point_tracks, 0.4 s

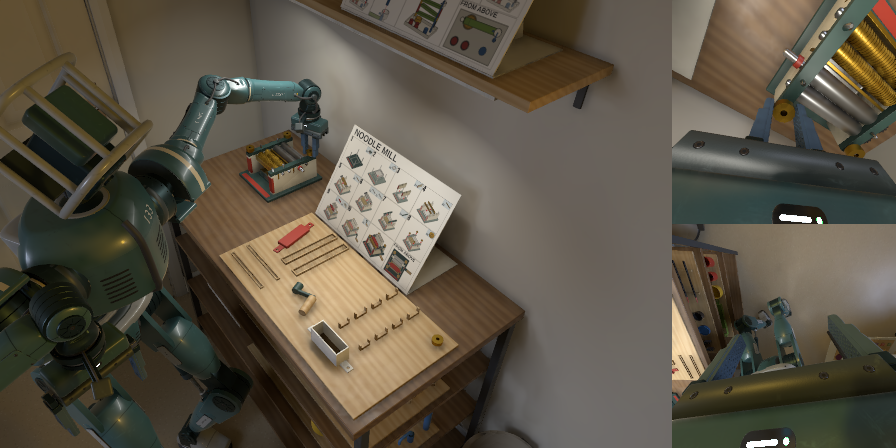R -355 270 820, 0 75 66, -62 52 -59, 110. L -82 -235 1707, 0 76 65, -85 -34 39, 27. Base. Camera 1854, 0 -76 -65
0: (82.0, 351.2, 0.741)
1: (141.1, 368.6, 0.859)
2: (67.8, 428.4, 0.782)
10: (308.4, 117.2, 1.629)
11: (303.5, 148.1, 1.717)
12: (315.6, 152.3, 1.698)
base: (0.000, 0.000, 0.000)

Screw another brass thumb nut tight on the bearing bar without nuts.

0: (81.9, 351.1, 0.741)
1: (141.1, 368.5, 0.859)
2: (67.8, 428.3, 0.782)
10: (308.4, 117.0, 1.630)
11: (300.1, 149.3, 1.712)
12: (319.0, 150.8, 1.705)
